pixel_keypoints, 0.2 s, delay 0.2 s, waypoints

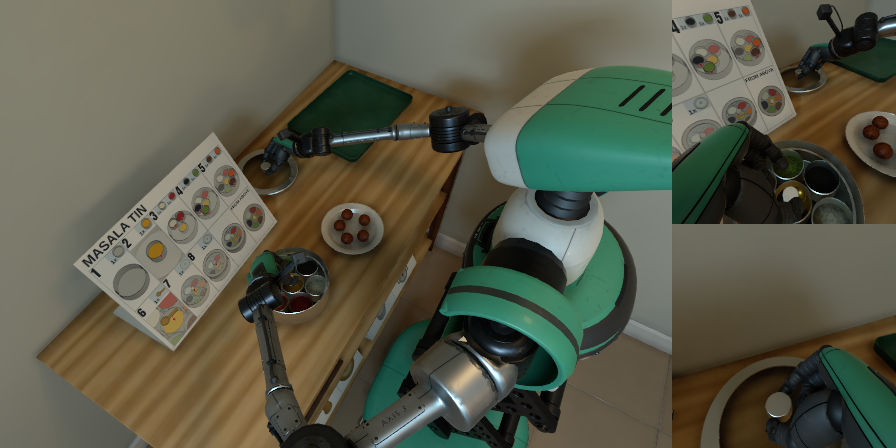R -204 -170 1317, -59 65 48, -39 -75 54, 13, tips 15 26 124, 15 65 125, 6 44 71, -10 40 63, -21 39 57. L -108 109 1026, 41 23 88, 61 65 -46, 21, tips 15 -22 124, 15 -72 125, 7 -44 74, -10 -41 66, -22 -39 59. Base. Camera 999, 0 -59 -81

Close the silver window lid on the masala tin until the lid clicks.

R461354446438406451436399446t502520494i504480493m500500496r500500496l500501496 L411588417448606427439589425t500501500i500500500m500500500r500500499l500500500 B500500500
